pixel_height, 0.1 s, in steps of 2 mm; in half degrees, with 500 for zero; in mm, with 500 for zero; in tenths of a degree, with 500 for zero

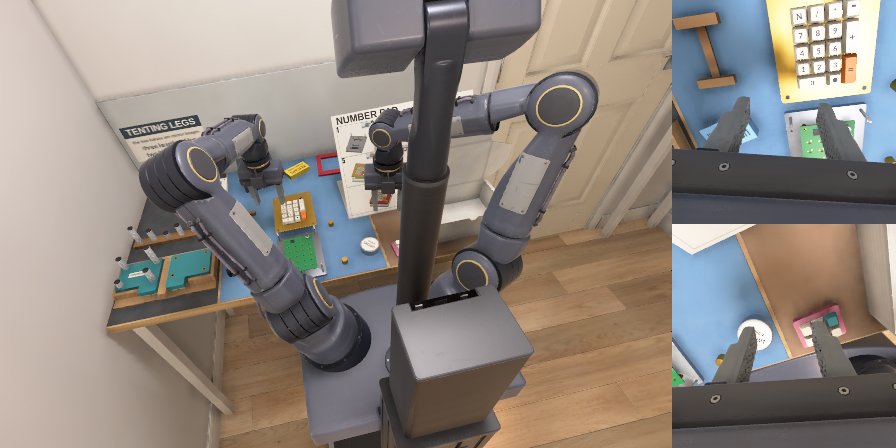R 74 617 662, 0 100 1, 100 0 -8, 50. L -250 624 726, 0 100 0, 100 0 -4, 60. Base. Camera 1590, -7 71 70, 100 10 0

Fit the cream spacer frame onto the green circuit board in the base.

R386204487500500500500 L254193480501494500473 B500500500
